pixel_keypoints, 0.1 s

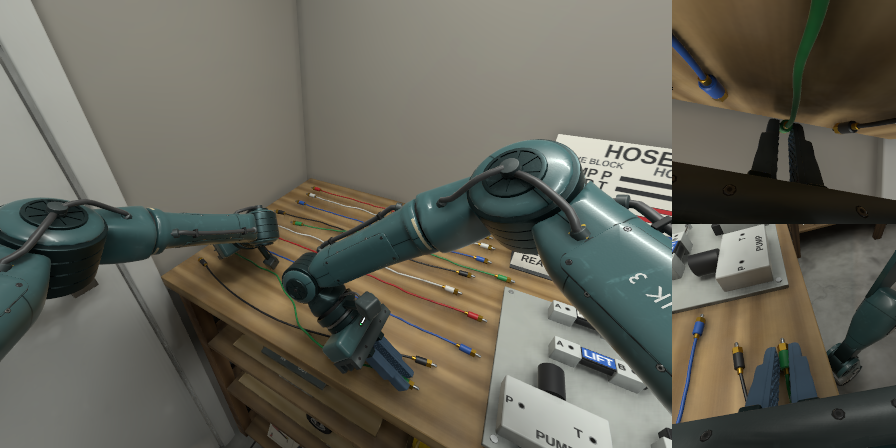R 100 232 443, 69 72 -1, -50 47 -72, 11. L -275 47 715, -63 19 75, -63 44 -64, 11. Base. Head 0 34. Camera 1349, 0 -83 -56

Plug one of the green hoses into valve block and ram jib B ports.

R515605467569685473565701489 L412497446389520457396514448 B500500500
